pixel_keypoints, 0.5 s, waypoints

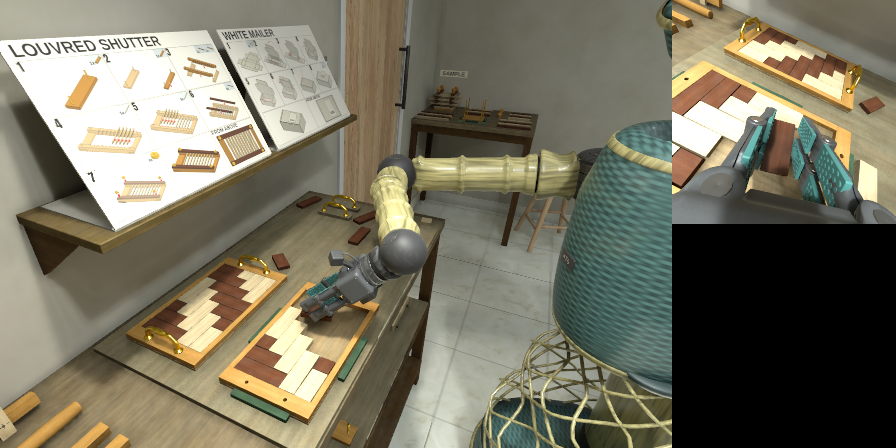R -41 167 848, -72 50 48, 25 -45 85, 32. Camera 634, 0 -88 -47

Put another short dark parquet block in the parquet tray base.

R531631403482668433492647424
